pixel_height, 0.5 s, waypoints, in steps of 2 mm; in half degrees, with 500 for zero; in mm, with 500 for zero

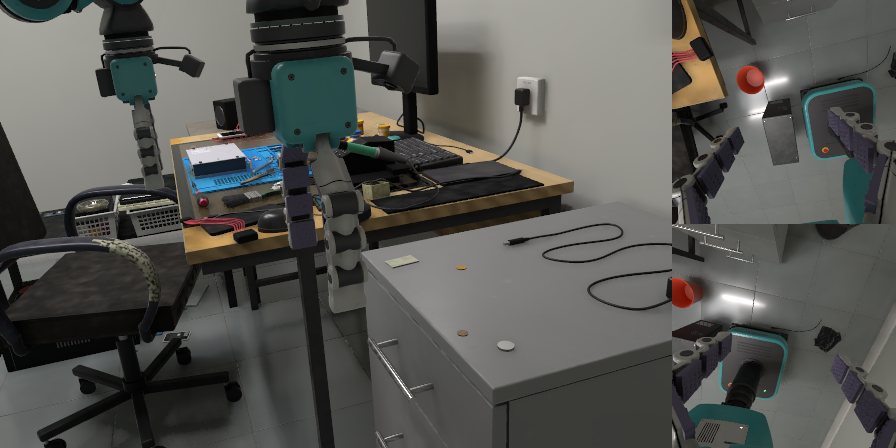R -26 183 409, 0 100 0, 29 0 -96, 116. L -276 183 796, 0 100 0, 29 0 -96, 104. Camera 1108, -3 33 94, 100 9 0

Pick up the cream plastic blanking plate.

R323272463 L240195438504497488472
